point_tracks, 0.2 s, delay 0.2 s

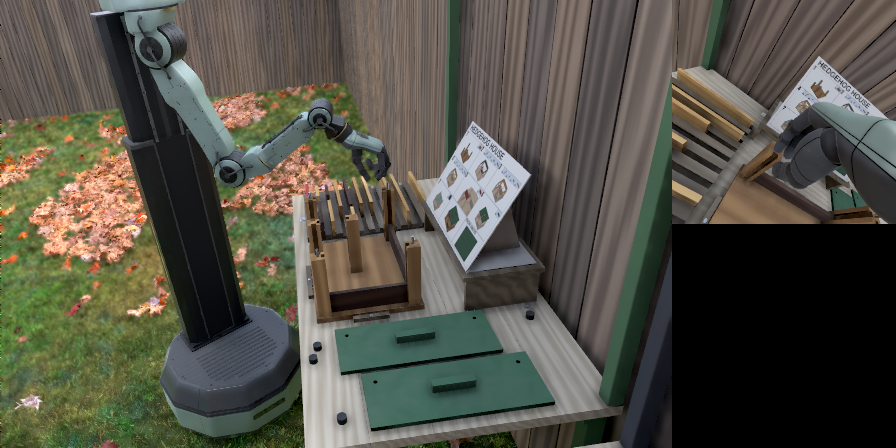R 114 -155 1604, 17 86 49, 98 -19 -1, 15, tips 19 39 148, 31 73 150, 8 73 150, -13 48 79. Base. Camera 897, -9 -87 -49
0: (365.9, 138.0, 1.546)
1: (365.9, 174.8, 1.604)
2: (376.7, 172.7, 1.604)
3: (0.019, 0.039, 0.148)
4: (0.031, 0.073, 0.150)
5: (0.008, 0.073, 0.150)
6: (-0.013, 0.048, 0.079)
base: (0.000, 0.000, 0.000)

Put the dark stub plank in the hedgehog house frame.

0: (354.3, 127.9, 1.628)
1: (353.7, 163.2, 1.687)
2: (363.9, 161.5, 1.687)
6: (-0.013, 0.049, 0.079)
